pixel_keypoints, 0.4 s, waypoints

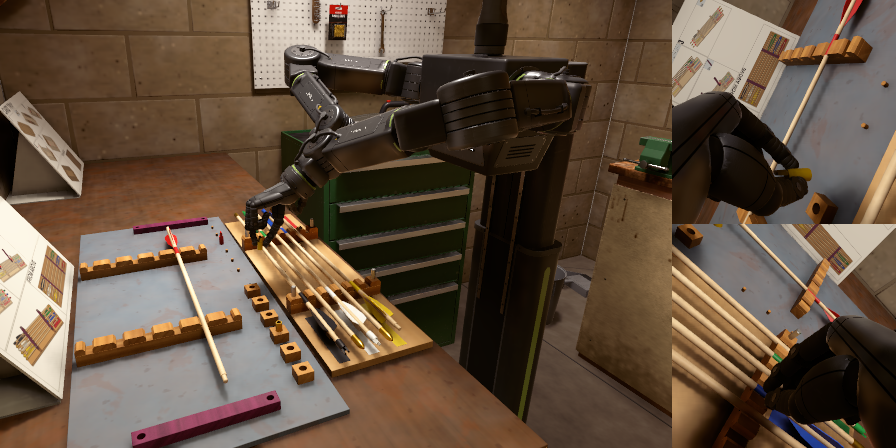R -84 -32 1058, -1 93 36, -90 15 -40, 0, tips 13 37 104, 20 45 105, 5 42 106, -8 34 51, -18 34 46. L -140 30 882, -17 98 14, 98 16 7, 1, tips 13 -28 104, 14 -47 106, 6 -36 57, -8 -35 52, -17 -33 47. Base. Camera 445, 1 -93 -36

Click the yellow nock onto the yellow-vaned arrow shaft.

R468415471475495473464497470t500504499i500499500m500497499r500500500l500500500 L481452397464546435456543433t500496499i501504499m500500500r500500500l500500500 B500500500
